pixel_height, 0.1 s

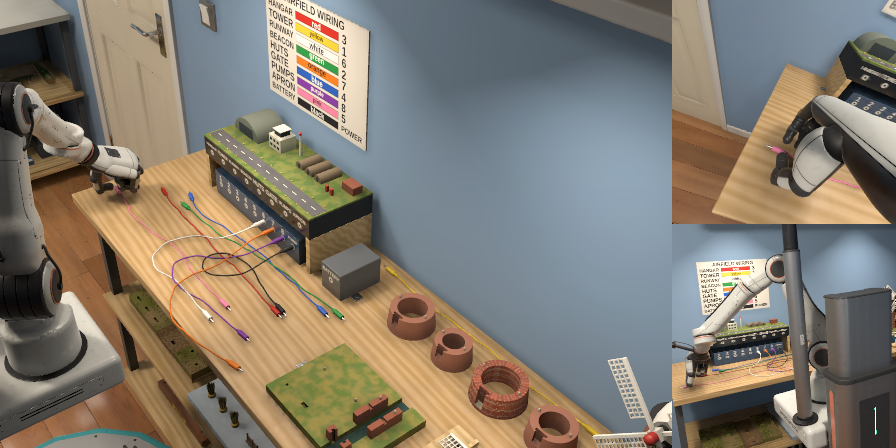R -607 1167 1781, -16 96 23, 85 2 53, 9, tips 24 44 153, 25 87 155, 9 62 103, -14 57 92, -30 56 83. Base. Camera 1181, 0 59 81, 100 0 0

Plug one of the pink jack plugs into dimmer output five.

R117188014500500500502t500500501i500503501m500500503r500500501l500500501 B500500500
